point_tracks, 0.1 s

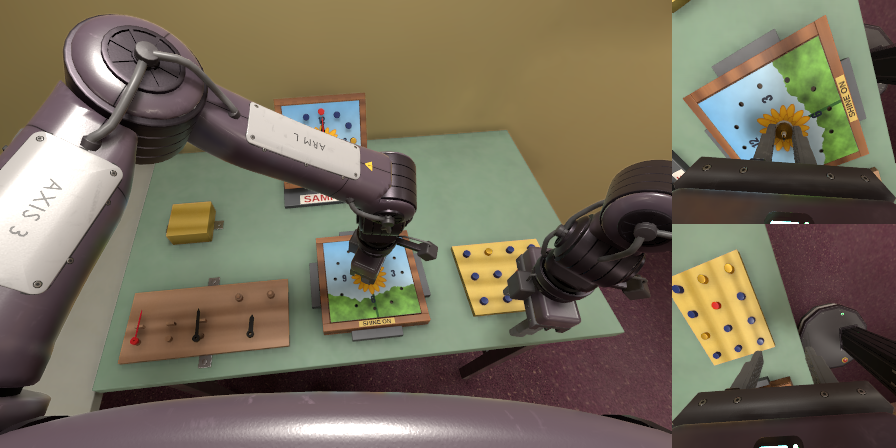R 303 146 554, 0 55 83, -13 82 -55, 60. L 69 98 669, 0 55 83, -44 75 -50, 23. Base. Head 0 56. Camera 658, 0 -56 -83
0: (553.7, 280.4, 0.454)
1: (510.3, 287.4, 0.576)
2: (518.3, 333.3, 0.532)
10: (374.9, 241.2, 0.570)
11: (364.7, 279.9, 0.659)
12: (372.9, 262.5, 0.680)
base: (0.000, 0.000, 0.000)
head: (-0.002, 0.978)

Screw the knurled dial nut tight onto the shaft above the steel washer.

0: (553.6, 280.5, 0.454)
1: (510.3, 287.5, 0.576)
2: (518.3, 333.4, 0.532)
10: (375.3, 241.4, 0.570)
11: (365.9, 274.4, 0.666)
12: (372.4, 268.1, 0.674)
head: (-0.001, 0.978)
